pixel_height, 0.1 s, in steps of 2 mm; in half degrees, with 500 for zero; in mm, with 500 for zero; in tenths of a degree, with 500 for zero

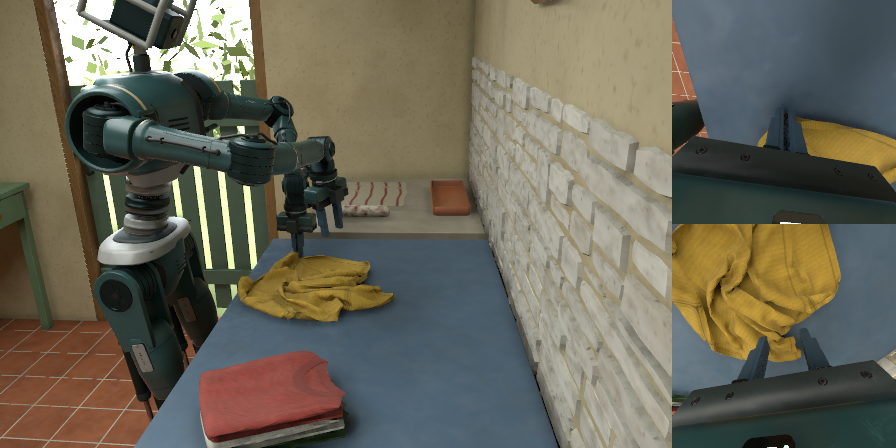R -31 477 1376, 10 99 8, 66 -13 74, 43. L -140 628 1600, -1 100 0, 96 1 -27, 4. Base. Camera 1449, -1 32 95, 100 4 0

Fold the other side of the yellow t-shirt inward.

R335227483502519499500 L297251410500500500502
